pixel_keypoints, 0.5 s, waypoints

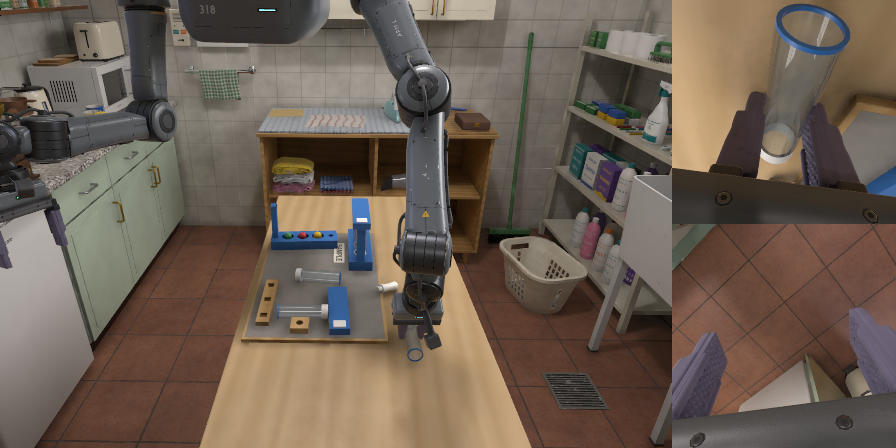R -572 49 885, 10 93 35, -51 35 -79, 94. L 162 231 1012, 0 63 77, -100 0 1, 30. Base. Camera 687, 0 -89 -45

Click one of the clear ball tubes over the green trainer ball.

R178447500229520500168556500 L560556535547610523565611521 B500500500
